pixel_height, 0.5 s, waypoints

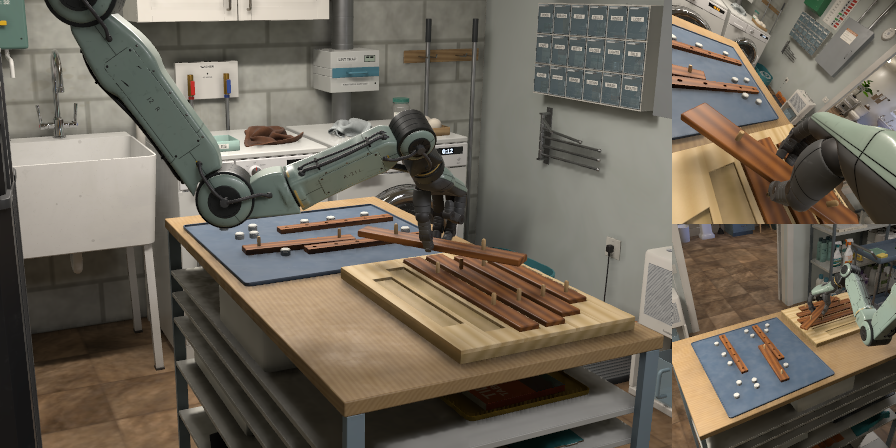R 194 470 1596, 4 100 3, 55 -5 83, 35, tips 19 29 149, 30 83 150, 8 83 150, -13 52 68. Base. Camera 568, 0 27 96, 100 0 0

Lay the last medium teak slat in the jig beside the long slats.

R442254093500555497486t501517496i499491498m500490497r500500500
